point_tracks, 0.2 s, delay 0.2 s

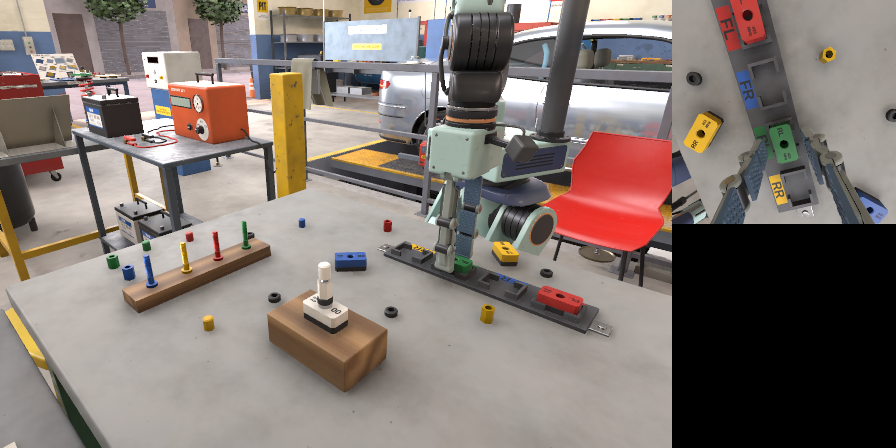R 176 38 618, 1 92 39, -68 29 -67, 46. Base. Camera 1201, -1 -92 -39
0: (463.7, 169.6, 0.571)
1: (465.1, 241.3, 0.641)
2: (443.2, 256.4, 0.596)
base: (0.000, 0.000, 0.000)

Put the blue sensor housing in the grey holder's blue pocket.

0: (435.4, 140.3, 0.562)
1: (435.7, 215.4, 0.635)
2: (420.1, 231.0, 0.583)
